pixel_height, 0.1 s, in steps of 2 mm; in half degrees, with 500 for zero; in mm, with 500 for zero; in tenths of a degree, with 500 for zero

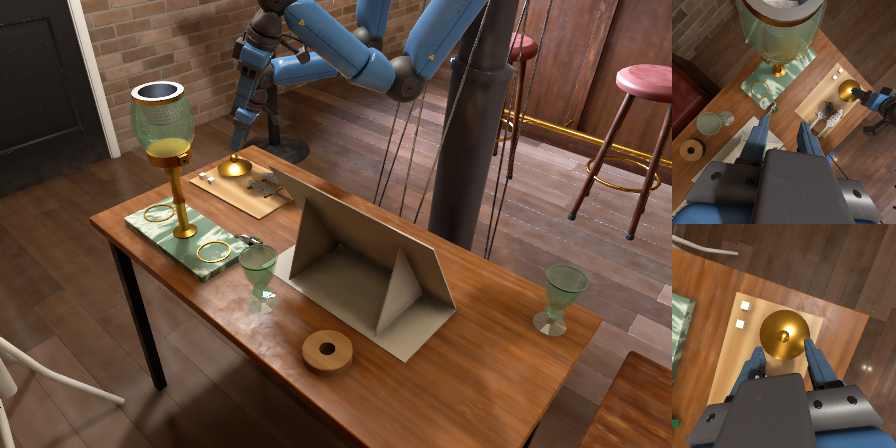R -275 701 1357, -37 93 8, 21 0 98, 56. L -189 432 1039, -36 93 5, 13 0 99, 42. Base. Camera 1551, 1 59 80, 100 -2 0

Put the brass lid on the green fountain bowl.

R238141423 L243096559 B500500500
